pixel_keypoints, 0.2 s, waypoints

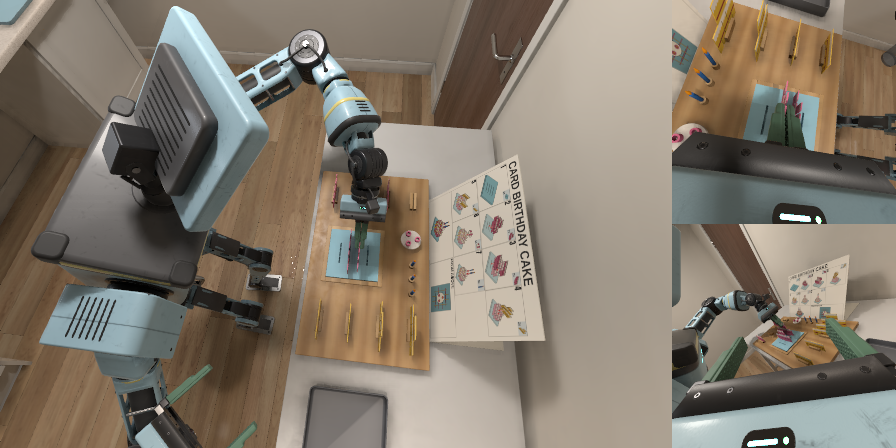R -181 294 530, 73 -60 33, 66 74 -11, 110. L 62 49 826, -6 91 40, -99 -9 7, 1. Base. Camera 898, -3 -41 -91

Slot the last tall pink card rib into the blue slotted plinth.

R326851500 L526465510520528509525529509
